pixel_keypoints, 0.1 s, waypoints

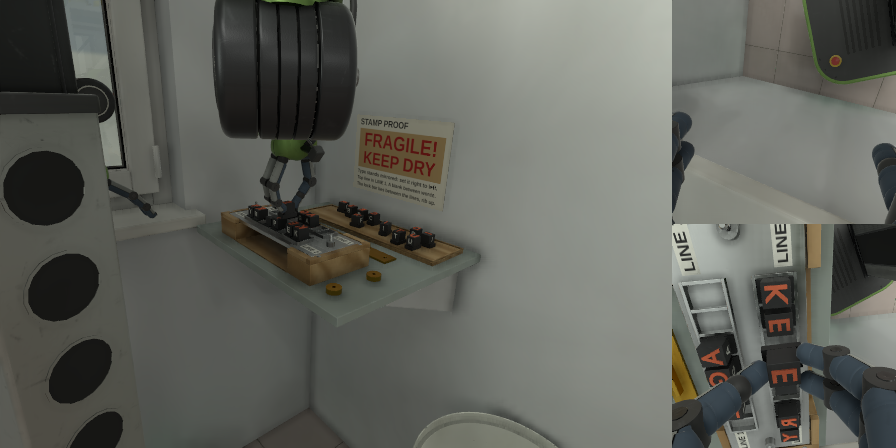R -94 -43 740, -17 91 37, -74 13 -66, 19, tips 0 -18 146, 12 18 147, -12 18 147. L -429 10 735, 19 82 53, -67 51 -54, 126, tips 0 75 145, 12 -74 147, -12 -74 147. Base. Camera 309, 4 -95 -31

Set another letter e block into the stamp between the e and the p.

R459395511456483504445485517t500505498i500495499m500495499 L242423500 B500500500
